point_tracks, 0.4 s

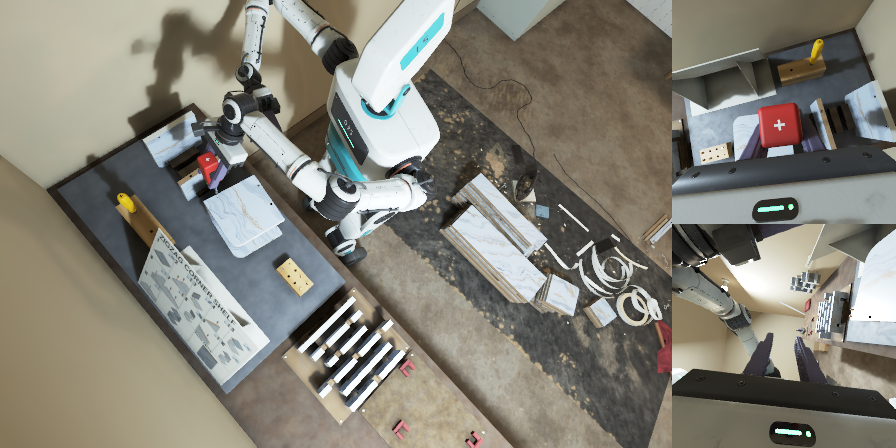R -150 -210 1069, 42 88 -22, -17 32 93, 40. L -351 -129 1044, -51 52 69, -58 -79 16, 42. Base. Camera 1317, 18 -33 -93
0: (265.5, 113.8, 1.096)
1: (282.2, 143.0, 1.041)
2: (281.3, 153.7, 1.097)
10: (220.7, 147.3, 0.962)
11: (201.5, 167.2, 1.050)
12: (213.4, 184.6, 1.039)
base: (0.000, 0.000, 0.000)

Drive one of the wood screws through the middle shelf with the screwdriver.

0: (265.2, 113.9, 1.096)
1: (281.9, 143.1, 1.041)
2: (281.0, 153.8, 1.097)
10: (220.8, 150.8, 0.976)
11: (203.2, 171.5, 1.064)
12: (213.0, 185.9, 1.055)
